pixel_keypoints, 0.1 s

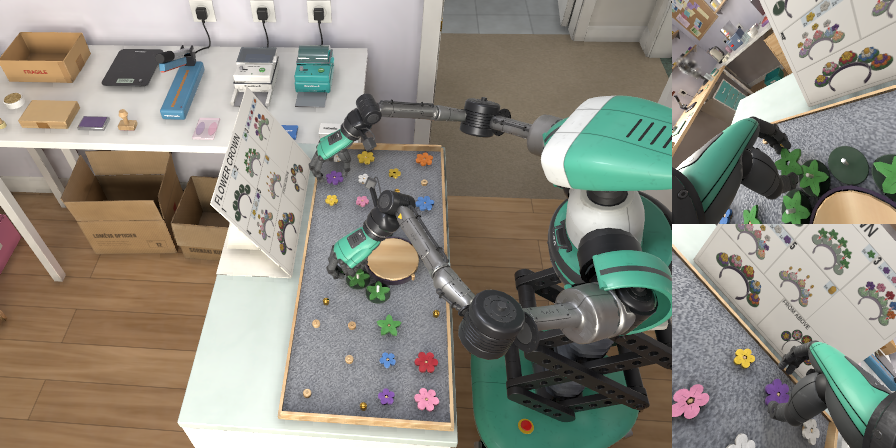R -10 -137 1620, 4 65 76, -98 16 -8, 50, tips 15 14 124, 24 79 125, 6 79 125, -10 40 66, -22 39 59. L 33 103 1372, 4 65 76, 94 -28 18, 35, tips 14 -21 124, 24 -71 125, 6 -72 125, -10 -43 56, -22 -42 51. Base. Camera 1190, -5 -65 -76

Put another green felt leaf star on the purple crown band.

R494376500509421500481427499t500500500i500500500m500500500r500500500l500500500 L511504511521547511506557510t502489498i499505499m500505499r500500500l500500500 B500500500
